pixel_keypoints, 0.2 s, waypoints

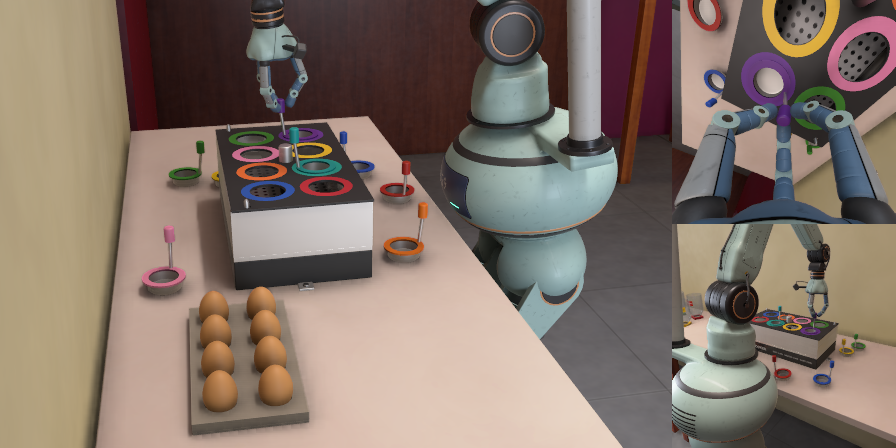R -108 -234 1609, 10 88 47, -98 16 -9, 17, tips 0 -18 146, 16 8 146, -13 7 146. Base. Camera 655, -1 -91 -41

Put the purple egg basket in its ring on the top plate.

R432213494455302495428308494t500495500i505503500m493504500 B500500500
